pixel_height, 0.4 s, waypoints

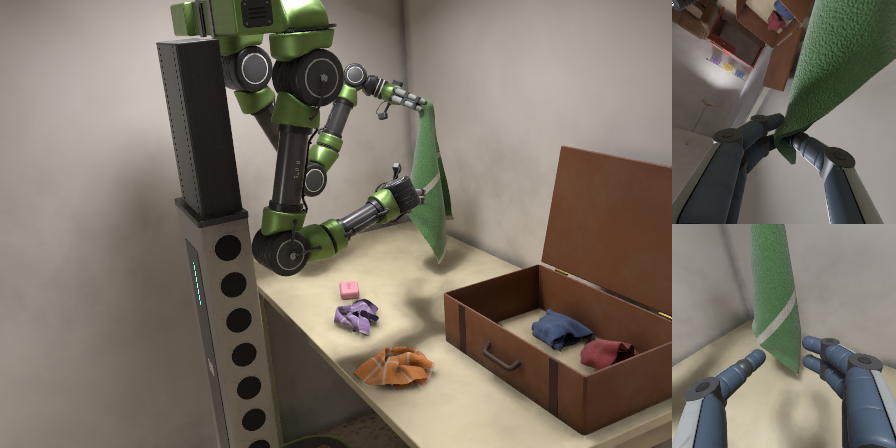R 155 524 1787, 44 31 84, 88 0 -47, 40, tips 0 -29 146, 12 28 147, -12 28 147. L 224 304 1963, 65 26 -71, 60 41 69, 0, tips 0 4 145, 12 -8 147, -12 -5 146. Base. Camera 815, -3 31 95, 100 9 0

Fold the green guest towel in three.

R412194292500490497501t500500500i500500500m500500500 L416105511501515495501t500477486i500519491m500518491 B500500500
